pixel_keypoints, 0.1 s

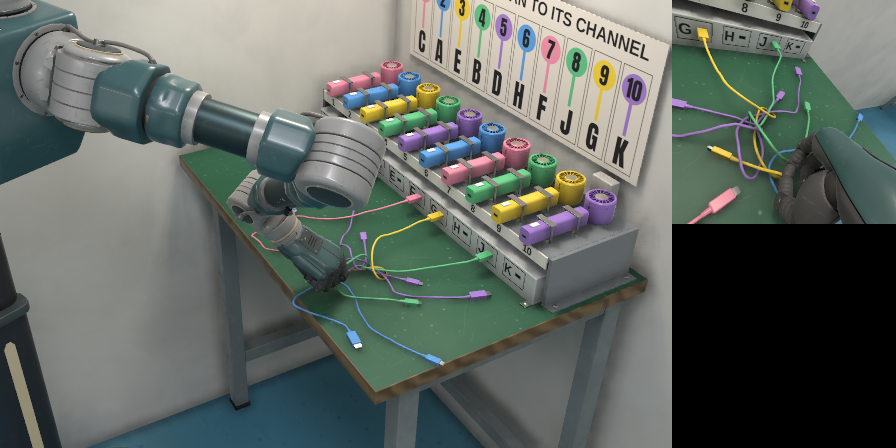R -26 106 1442, 0 70 72, 96 21 -20, 0, tips 18 46 104, 19 55 106, 7 45 63, -10 43 56, -22 42 51. Base. Camera 892, 0 -83 -55

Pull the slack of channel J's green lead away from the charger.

R484519500478584500491589500t499486502i499509500m500500508r500498505l500498505 B500500500
